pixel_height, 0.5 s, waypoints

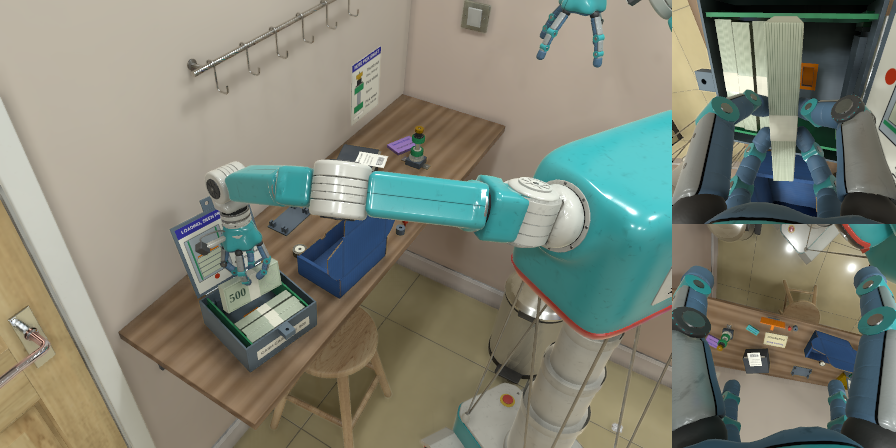R 462 476 1067, 0 100 0, -90 0 -44, 126, tips 0 -73 123, 72 0 123, 0 72 123, -72 0 123. L -186 868 819, 12 96 -24, -99 13 1, 25, tips 0 19 122, 20 0 122, 0 -20 122, -20 0 123. Base. Camera 1011, 0 66 75, 100 0 0

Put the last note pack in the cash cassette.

R569046535 L250284114505500494485t499476485i465498472m497537472r539498469 B500500500
